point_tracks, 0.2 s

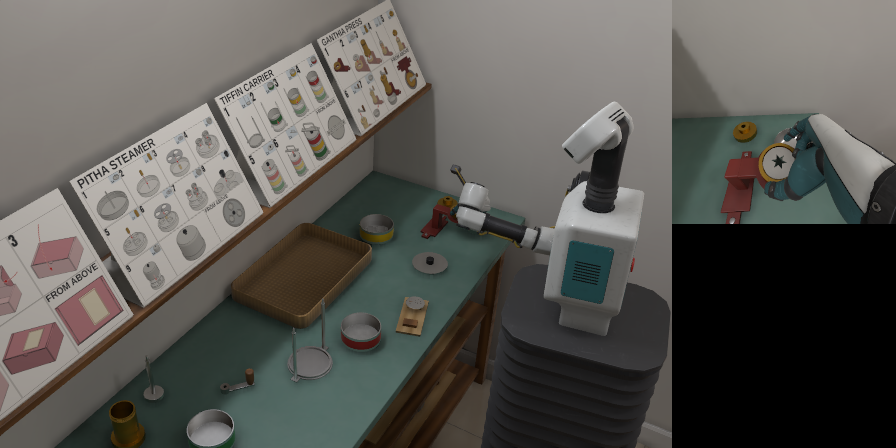R 407 -52 2441, -36 40 84, 79 -35 50, 47, tips 15 4 125, 15 89 126, 6 44 74, -10 40 66, -21 39 59. Base. Camera 1457, 0 -82 -57
0: (481.5, 190.3, 2.340)
1: (454.6, 210.2, 2.424)
2: (469.3, 203.2, 2.458)
3: (0.015, 0.004, 0.125)
4: (0.015, 0.089, 0.126)
5: (0.006, 0.044, 0.074)
6: (-0.010, 0.040, 0.066)
7: (-0.021, 0.039, 0.059)
base: (0.000, 0.000, 0.000)

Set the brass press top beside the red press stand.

0: (482.2, 189.4, 2.336)
1: (455.1, 209.5, 2.420)
2: (470.0, 202.3, 2.454)
6: (-0.010, 0.040, 0.065)
7: (-0.021, 0.039, 0.060)
